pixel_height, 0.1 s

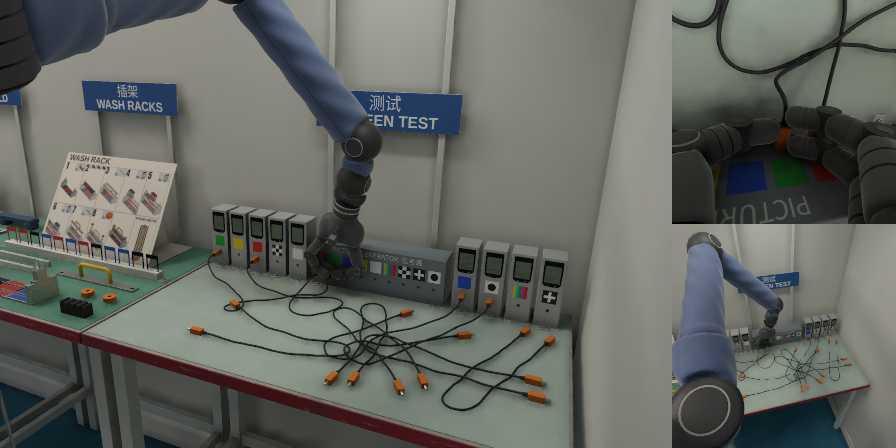R -5 504 1180, -19 96 19, -91 -24 33, 5, tips 0 -15 159, 15 10 159, -15 14 160. Base. Camera 543, 0 30 95, 100 -2 0

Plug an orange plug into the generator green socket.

R330275039500500500517t500491500i500512501m500508500 B500500500
